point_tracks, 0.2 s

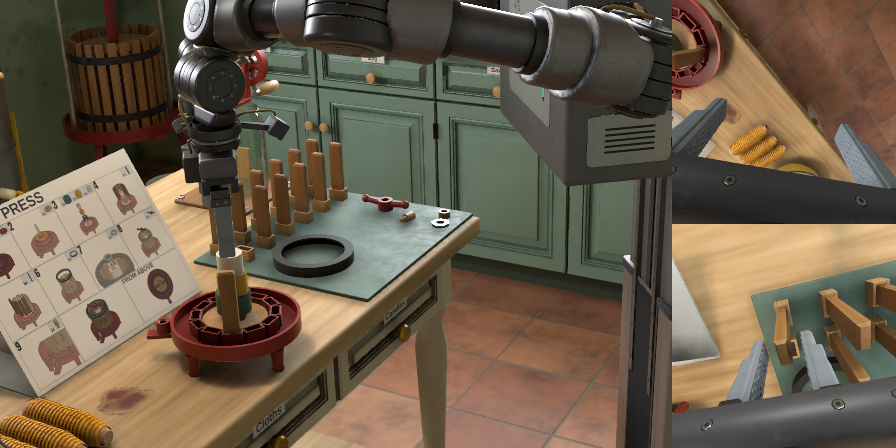R -237 -51 2184, 6 92 39, 53 -36 77, 34. L -149 9 1511, 6 92 39, 12 38 -92, 110. Base. Camera 916, -6 -92 -39
0: (207.1, 138.6, 2.136)
1: (205.1, 201.7, 2.163)
2: (221.9, 192.1, 2.204)
10: (215.5, 145.1, 1.464)
11: (225.8, 248.7, 1.451)
12: (223.3, 211.5, 1.570)
base: (0.000, 0.000, 0.000)

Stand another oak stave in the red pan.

0: (207.1, 138.5, 2.136)
1: (210.4, 198.6, 2.176)
2: (216.6, 195.0, 2.191)
10: (215.7, 145.1, 1.464)
11: (226.0, 248.6, 1.451)
12: (223.5, 211.4, 1.570)
